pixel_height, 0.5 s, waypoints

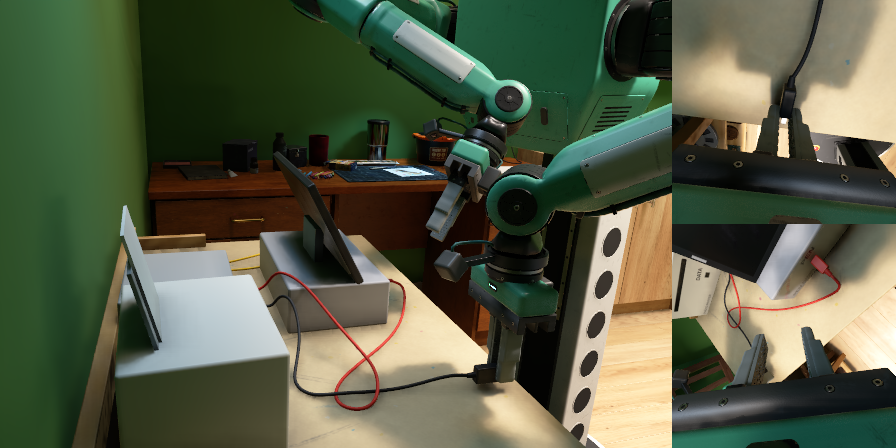R 159 232 782, -47 81 -35, 31 52 79, 38. L 212 348 592, 1 100 0, -25 0 97, 11. Camera 372, 1 28 96, 100 -4 0

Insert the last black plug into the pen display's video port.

R437227140 L483334054482455490489
